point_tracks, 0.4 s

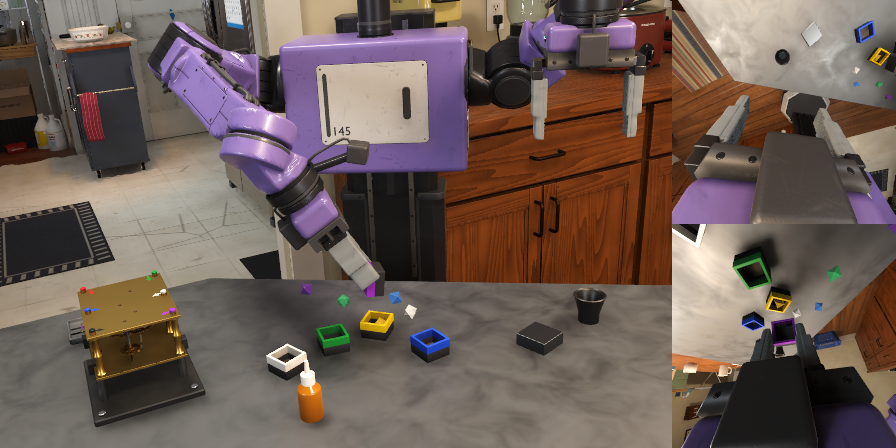R 32 57 872, 58 72 37, -17 -33 93, 33. L 302 -119 842, 8 93 36, -98 0 20, 94. Camera 459, -8 -93 -36
0: (303.3, 198.4, 0.829)
1: (364.7, 276.9, 0.848)
2: (356.3, 260.5, 0.897)
10: (588.0, 23.8, 0.799)
11: (534.1, 126.9, 0.854)
12: (632.4, 124.1, 0.831)

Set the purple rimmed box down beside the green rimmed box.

0: (322.8, 178.3, 0.834)
1: (354.6, 267.7, 0.868)
2: (335.6, 257.4, 0.903)
10: (587.9, 23.7, 0.799)
11: (534.0, 126.8, 0.854)
12: (632.3, 124.0, 0.831)
